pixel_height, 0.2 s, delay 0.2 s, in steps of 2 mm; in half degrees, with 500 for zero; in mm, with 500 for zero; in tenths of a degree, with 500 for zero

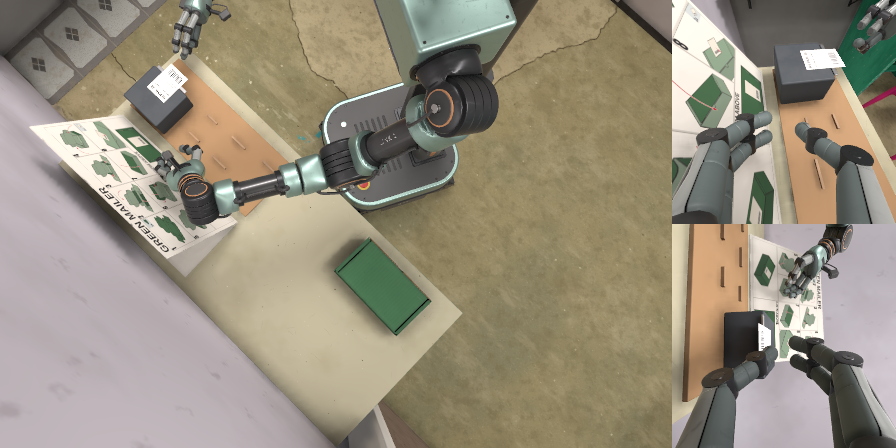R -371 1355 601, -32 5 -95, -2 -100 -5, 12, tips 0 -15 145, 12 13 146, -12 14 146. L -378 1348 337, -42 67 61, 82 0 57, 24, tips 0 21 145, 12 -21 147, -12 -20 146. Base. Camera 2337, 0 99 13, 100 0 0

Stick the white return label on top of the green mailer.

R179066472500500500509t500496500i500505500m500505500 L175154494500500500499t500500500i500500500m500500500 B500500500
